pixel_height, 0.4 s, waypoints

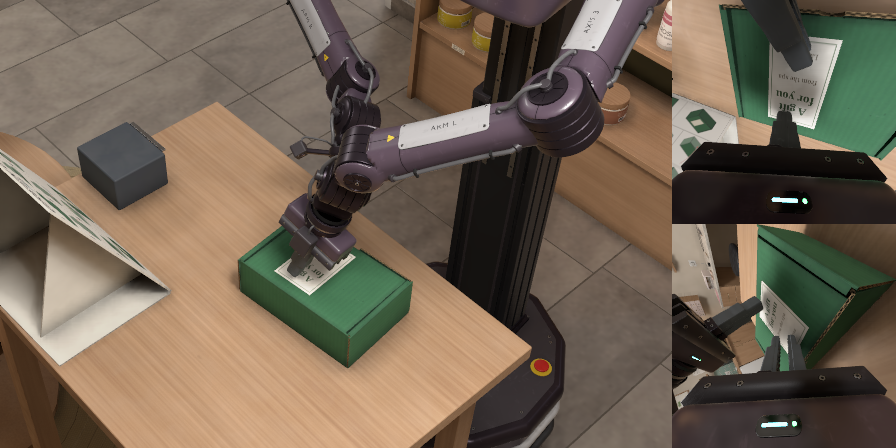R 35 1290 1211, -16 57 -81, 11 82 56, 10. L -24 1284 1148, -33 94 7, 72 30 -62, 0. Base. Camera 1385, 2 72 70, 100 -3 0

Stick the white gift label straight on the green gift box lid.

R335241087503499499502 L313255094500500500500 B500500500
